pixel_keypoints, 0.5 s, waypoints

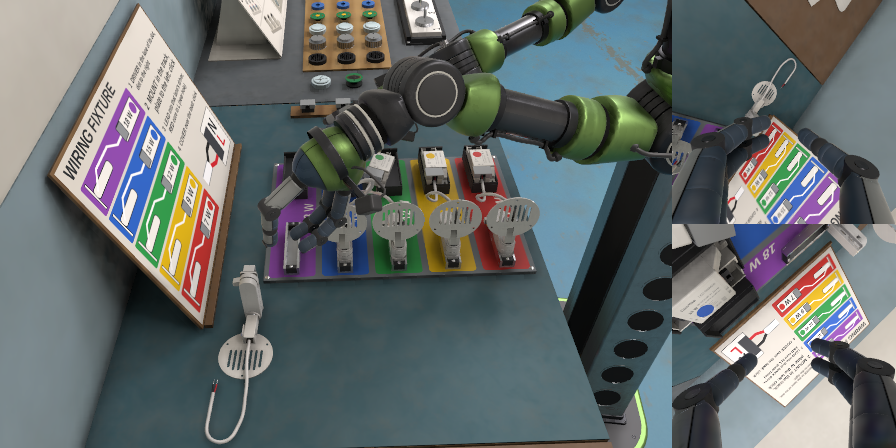R -4 -176 1088, -90 43 0, 5 9 -99, 58, tips 0 -38 145, 12 37 147, -12 37 146. L -58 14 739, -47 74 49, -73 -1 -68, 30, tips 0 24 146, 12 -23 147, -12 -23 146. Base. Camera 764, -3 -73 -69

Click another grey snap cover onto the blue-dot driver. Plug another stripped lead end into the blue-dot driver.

R538284592483327557503345585t500499500i500501499m500500500 L438340643425479600461471586t500500500i500500501m500500501 B500500500
